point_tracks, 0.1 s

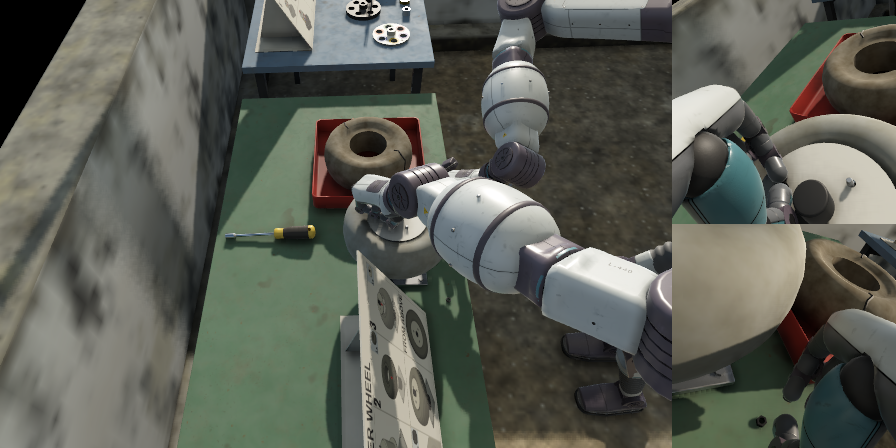R 272 -19 1265, -4 68 73, -75 -50 43, 6, tips 25 39 133, 26 77 135, 9 54 93. L 95 -14 1098, 13 51 85, 78 48 -41, 0, tips 24 -46 133, 27 -71 136, 8 -55 84. Base. Camera 1043, -4 -60 -80
0: (454.3, 179.7, 1.177)
1: (448.2, 218.0, 1.259)
2: (439.6, 213.0, 1.270)
3: (0.025, 0.039, 0.133)
4: (0.026, 0.077, 0.135)
5: (0.009, 0.054, 0.093)
10: (375.3, 184.8, 0.996)
11: (382.7, 218.8, 1.094)
12: (375.2, 214.4, 1.102)
13: (0.024, -0.046, 0.133)
14: (0.027, -0.071, 0.136)
15: (0.008, -0.055, 0.084)
base: (0.000, 0.000, 0.000)

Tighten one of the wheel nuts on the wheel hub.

0: (454.2, 179.7, 1.177)
1: (448.2, 218.1, 1.259)
2: (439.5, 213.0, 1.270)
3: (0.025, 0.039, 0.132)
4: (0.027, 0.076, 0.135)
5: (0.008, 0.054, 0.093)
10: (373.7, 183.9, 0.999)
11: (381.7, 219.4, 1.094)
12: (375.6, 213.9, 1.104)
13: (0.025, -0.052, 0.130)
14: (0.028, -0.064, 0.133)
15: (0.008, -0.055, 0.080)
